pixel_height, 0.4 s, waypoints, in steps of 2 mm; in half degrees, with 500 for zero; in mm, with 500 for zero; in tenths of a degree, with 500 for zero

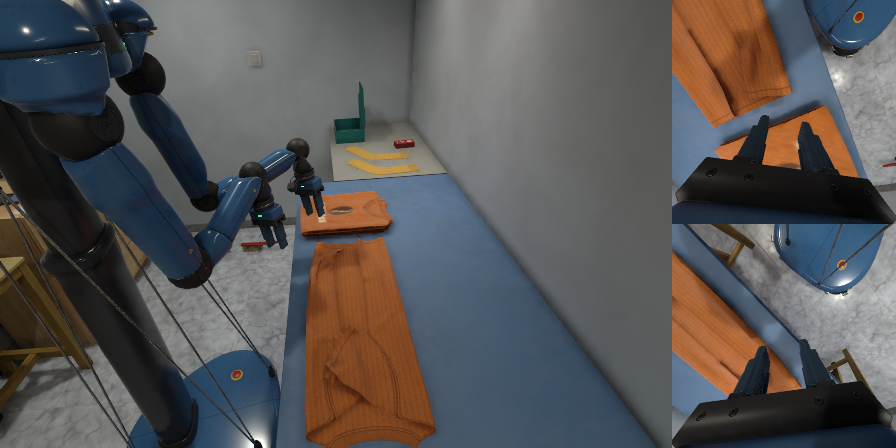R -216 618 874, 17 98 -11, -84 21 51, 43. L -108 618 1052, 17 98 -10, -81 19 56, 42. Base. Camera 1528, -3 54 84, 100 6 0

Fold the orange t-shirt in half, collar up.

R276241454500501501500 L314211454499495501500 B500500500
